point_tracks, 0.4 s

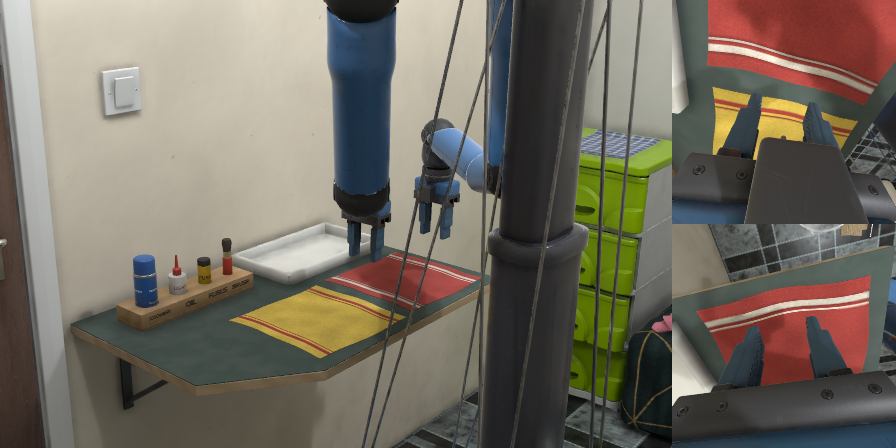R 227 15 2044, -1 95 31, 73 22 -65, 46. L 62 61 1896, -1 95 32, 79 21 -58, 46. Base. Camera 1547, 0 -95 -31
0: (436.3, 179.0, 2.007)
1: (422.7, 226.4, 2.065)
2: (445.7, 232.7, 2.023)
10: (365.6, 197.5, 1.857)
11: (376.9, 255.0, 1.877)
12: (351.8, 248.0, 1.915)
base: (0.000, 0.000, 0.000)

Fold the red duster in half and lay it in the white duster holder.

10: (374.4, 198.9, 1.857)
11: (385.0, 256.7, 1.874)
12: (361.5, 249.1, 1.917)
